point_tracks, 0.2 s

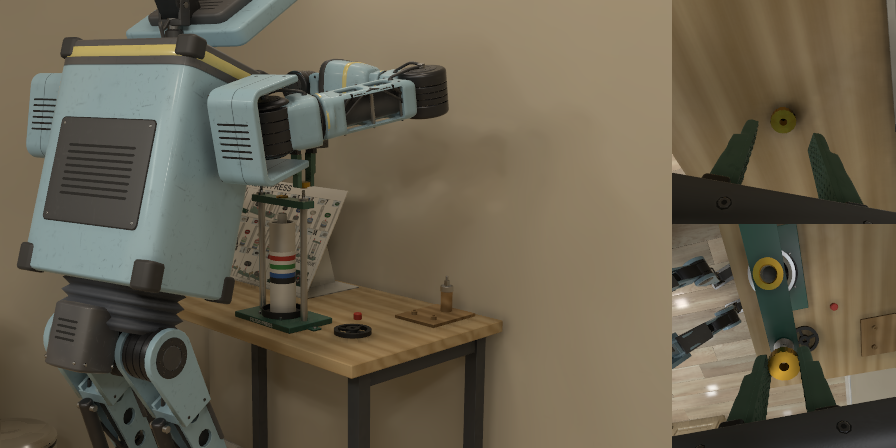R -72 -94 2016, 0 99 16, 71 -12 69, 27. L -311 124 2372, 0 99 16, 98 -4 22, 49. Base. Camera 570, 0 -99 -16
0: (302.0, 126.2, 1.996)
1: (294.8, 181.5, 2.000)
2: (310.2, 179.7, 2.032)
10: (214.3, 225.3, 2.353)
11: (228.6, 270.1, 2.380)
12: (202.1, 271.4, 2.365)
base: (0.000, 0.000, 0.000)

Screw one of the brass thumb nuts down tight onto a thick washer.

0: (302.0, 128.4, 1.997)
1: (299.1, 183.3, 2.010)
2: (306.0, 182.5, 2.024)
10: (214.2, 225.3, 2.353)
11: (228.6, 270.1, 2.380)
12: (202.0, 271.4, 2.365)
